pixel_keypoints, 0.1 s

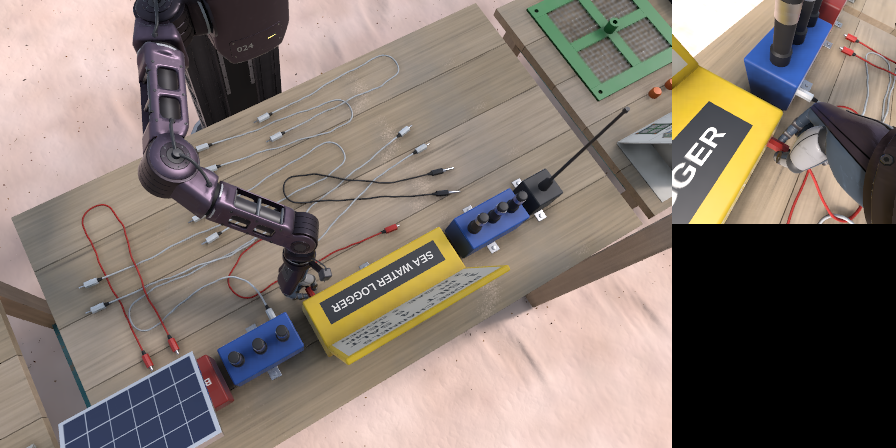R -55 144 1198, 47 36 81, -80 57 21, 3, tips 9 31 103, 13 55 106, 6 38 53, -9 36 47, -18 35 43. Base. Camera 1231, 6 -31 -95

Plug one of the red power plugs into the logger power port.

R442569491479587491466600493t502489500i500507499m500499504r500500501l501498502
